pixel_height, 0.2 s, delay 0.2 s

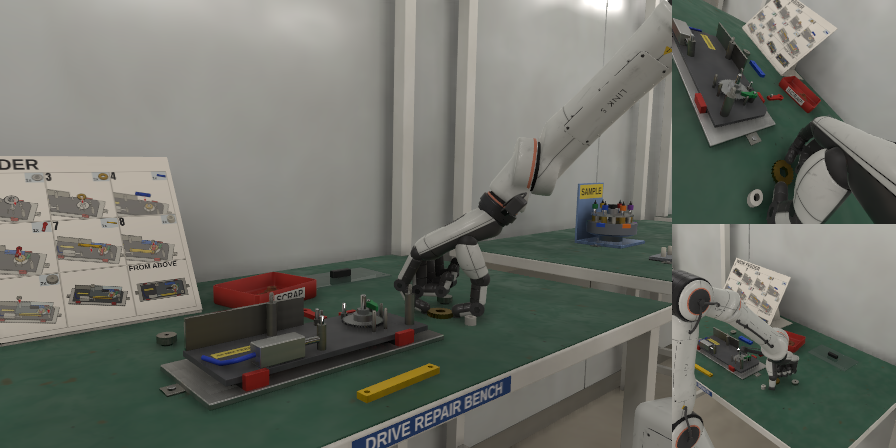R 180 263 893, -1 100 0, -92 -1 39, 19, tips 24 39 153, 24 96 154, 9 62 102, -14 57 91, -30 56 82. Camera 259, 0 12 99, 100 0 0

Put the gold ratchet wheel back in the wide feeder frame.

R441315000500500500484t502521492i503479492m500499494r500501494l501502495
